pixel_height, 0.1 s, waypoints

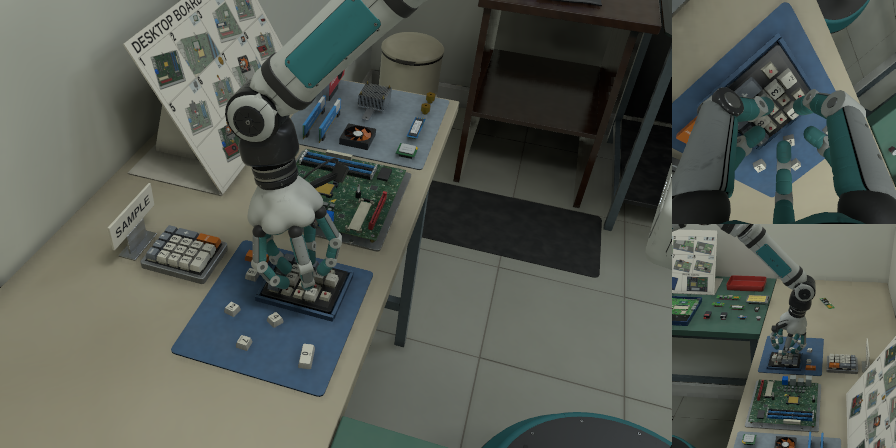R -28 691 716, 22 96 -16, -33 -9 -94, 46, tips 0 -31 146, 28 -10 146, 19 26 146, -18 25 146, -29 -9 146. Camera 749, 2 64 77, 100 -3 0

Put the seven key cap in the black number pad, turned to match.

R245316054518503524498t500501501i501500500m500500501r501499501l501500501
